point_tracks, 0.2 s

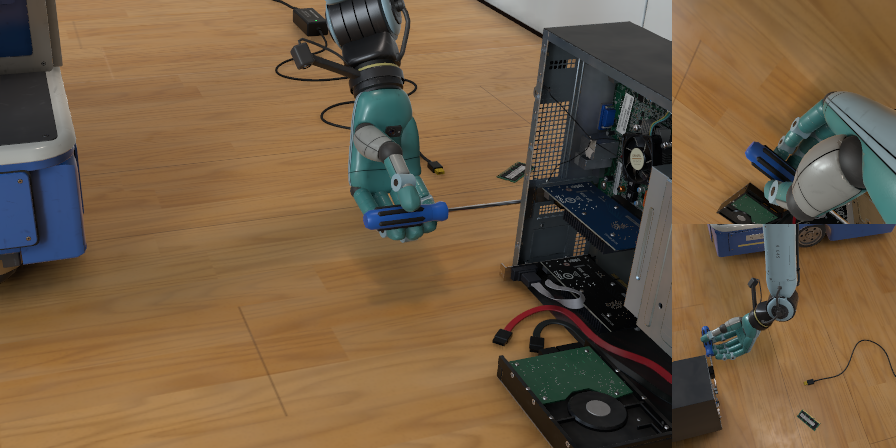R 76 -12 1041, 35 61 -71, -17 79 60, 18, tips 18 38 148, 25 75 149, 4 74 149, -14 71 145, -33 71 130. Camera 573, 3 -88 -47
0: (363.6, 151.3, 1.126)
1: (407.6, 198.1, 1.030)
2: (400.2, 225.7, 1.052)
3: (0.018, 0.038, 0.148)
4: (0.025, 0.075, 0.149)
5: (0.004, 0.074, 0.149)
6: (-0.014, 0.071, 0.145)
7: (-0.033, 0.071, 0.130)

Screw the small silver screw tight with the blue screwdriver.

0: (367.3, 136.2, 1.110)
1: (408.3, 204.0, 1.032)
2: (402.7, 218.0, 1.048)
3: (0.018, 0.051, 0.144)
4: (0.025, 0.068, 0.147)
5: (0.004, 0.069, 0.148)
6: (-0.014, 0.070, 0.145)
